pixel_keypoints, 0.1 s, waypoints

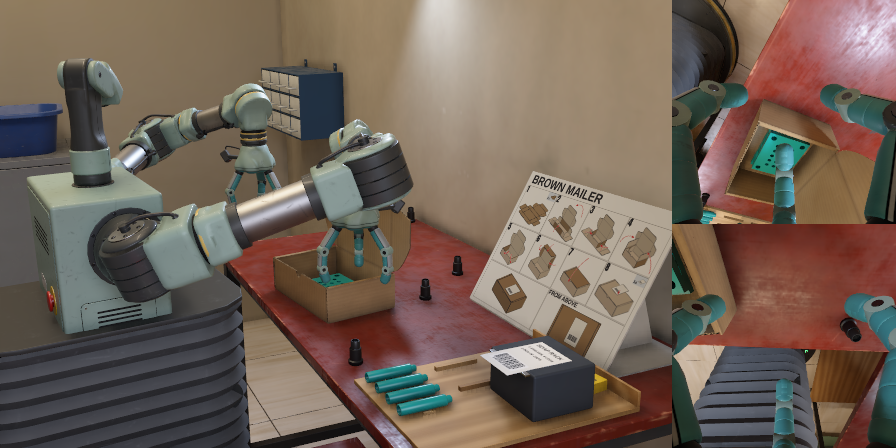R 39 87 1472, 2 96 27, -10 27 -96, 107, tips 0 -60 147, 54 31 147, -53 31 147. L -181 -36 1804, 3 96 26, 10 -26 96, 67, tips 0 41 144, 36 -20 144, -36 -20 144. Base. Camera 604, -3 -96 -26

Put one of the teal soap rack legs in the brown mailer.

R525482468539564460514591477t500508500i493497500m508495500 L418399500425468498418482502t500499499i500500500m500500500 B500499500
